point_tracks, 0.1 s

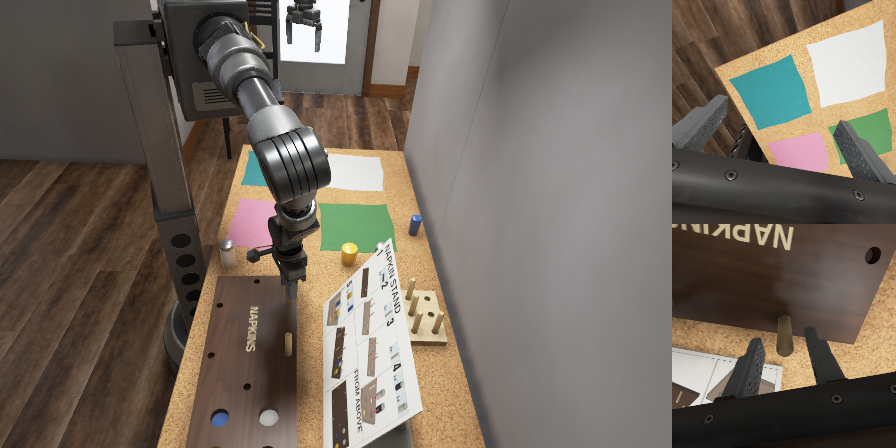R -123 166 1085, -7 76 65, -45 -60 66, 42. L -117 -640 1487, -7 76 65, 84 40 -37, 110. Base. Camera 934, 6 -76 -65
0: (287.4, 254.1, 1.007)
1: (292.4, 295.4, 1.065)
2: (283.3, 278.6, 1.105)
10: (302.9, 6.6, 1.409)
11: (317.3, 47.8, 1.463)
12: (287.8, 39.2, 1.511)
base: (0.000, 0.000, 0.000)

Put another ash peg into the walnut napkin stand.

0: (288.3, 242.1, 0.986)
1: (293.4, 284.9, 1.044)
2: (284.2, 268.1, 1.084)
10: (302.8, 6.5, 1.409)
11: (317.2, 47.7, 1.463)
12: (287.7, 39.2, 1.511)
